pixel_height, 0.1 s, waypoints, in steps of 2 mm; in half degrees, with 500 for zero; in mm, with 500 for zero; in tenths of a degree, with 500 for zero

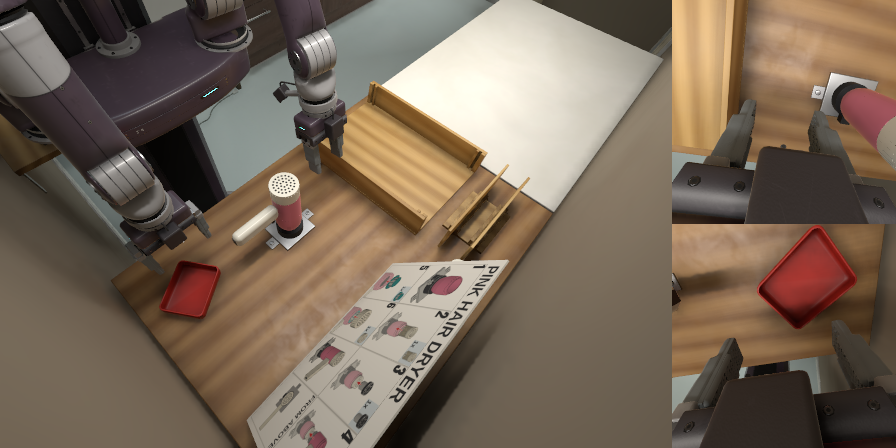R -267 586 275, 0 100 0, -68 0 -73, 94. L 4 556 479, 12 98 -13, -68 -1 -73, 56. Base. Camera 1551, 4 87 50, 100 -5 0

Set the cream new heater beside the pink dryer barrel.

R179247483 L367184493494500492500 B500500500
